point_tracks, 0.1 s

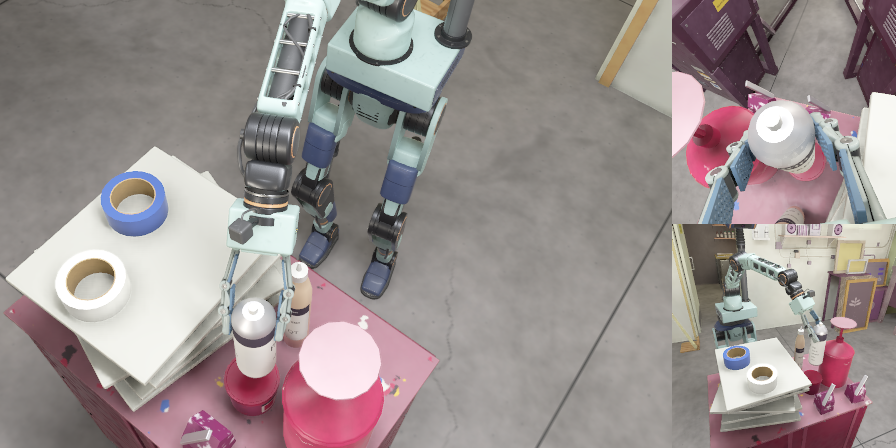R -123 148 1018, -12 95 28, -99 -13 0, 65. Camera 1259, 7 -54 -84
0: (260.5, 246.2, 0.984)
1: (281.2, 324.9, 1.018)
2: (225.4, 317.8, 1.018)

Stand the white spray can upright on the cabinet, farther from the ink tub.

0: (280.8, 220.6, 0.956)
1: (291.7, 303.6, 0.988)
2: (242.0, 291.9, 0.992)
